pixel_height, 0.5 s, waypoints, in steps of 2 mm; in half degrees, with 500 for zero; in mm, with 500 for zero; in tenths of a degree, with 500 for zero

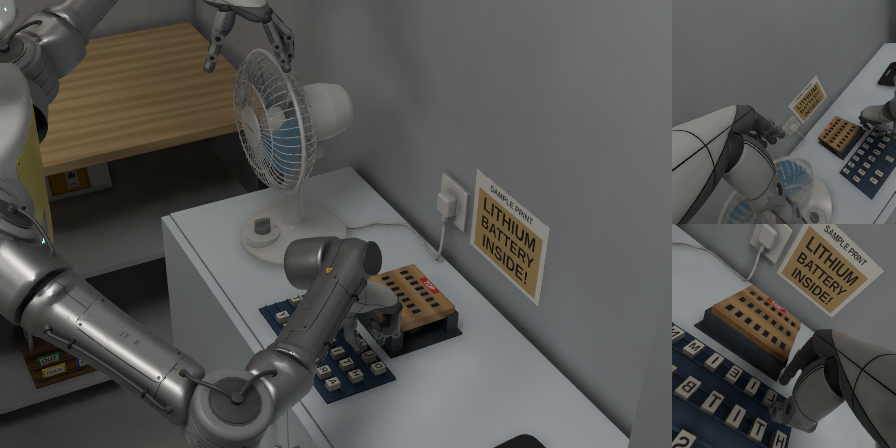R 65 1139 1349, 0 100 0, 89 0 46, 14, tips 15 29 134, 17 72 135, 7 47 80, -11 44 72. L -136 742 1562, 0 100 0, -99 0 -16, 104, tips 9 10 133, 25 -112 135, 6 -113 135, -11 -113 131. Base. Camera 1990, 0 56 83, 100 -1 0

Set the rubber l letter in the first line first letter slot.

R368352413500501500500t501500500i500500500m500500501r500500500 L247064624 B500500500
